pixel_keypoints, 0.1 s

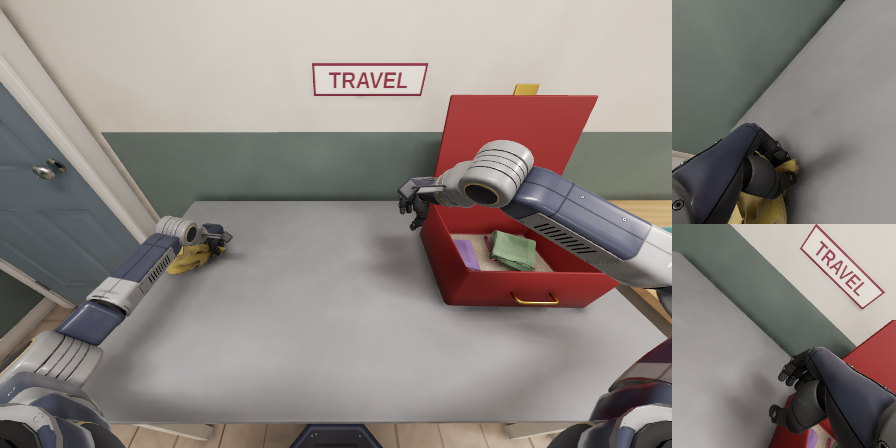R 174 -17 530, -2 64 76, -17 -76 63, 36, tips 15 22 124, 21 72 125, 4 73 125, -13 73 121, -28 75 109. L -408 87 779, -15 71 69, 0 70 -72, 3, tips 16 -34 125, 21 -52 126, 4 -52 126, -13 -48 122, -27 -49 109. Base. Head 0 42. Camera 1406, 0 -74 -67

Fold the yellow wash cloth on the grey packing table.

R588427503575503497566475506t500500500i500500500m500500500r500500500l500500500 L373495490381535495382531486t504462481i499520490m501511494r500502499l500500500 B500500500
